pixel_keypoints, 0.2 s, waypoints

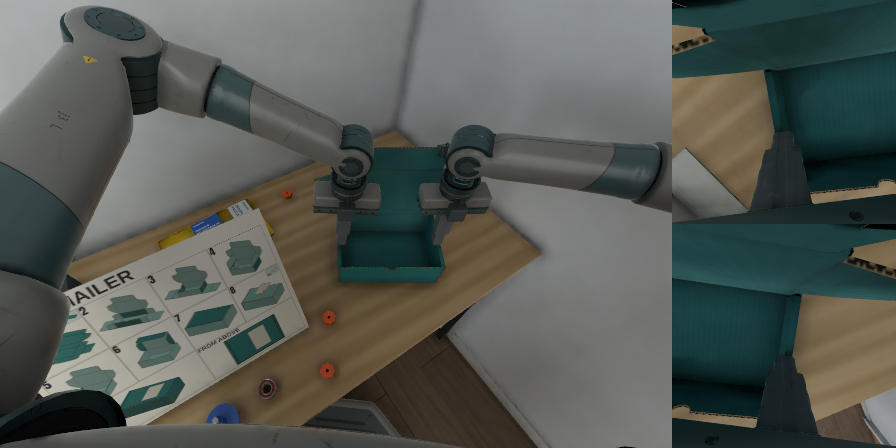R 240 33 715, 5 59 80, 100 -2 -5, 0. L 13 33 716, -5 60 80, 100 4 4, 0. Base. Head 5 53. Camera 1483, 0 -60 -80

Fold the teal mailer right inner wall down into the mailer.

R627457438604510448619507450 L498451423503506435486506433 B500500500
